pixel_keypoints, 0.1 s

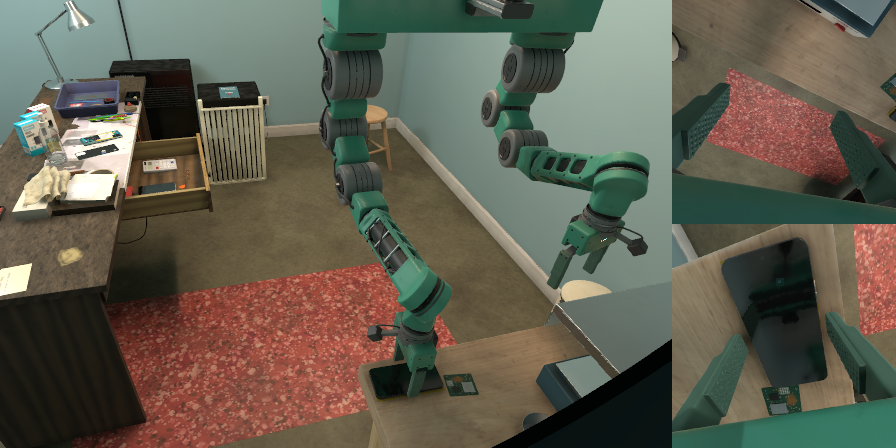R 150 322 946, -5 80 59, -22 -59 78, 79. L 510 108 952, -5 80 60, -89 24 -39, 104. Base. Camera 1058, 5 -80 -60

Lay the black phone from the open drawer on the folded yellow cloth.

R579651480580746471561673492 L755508500 B500500500
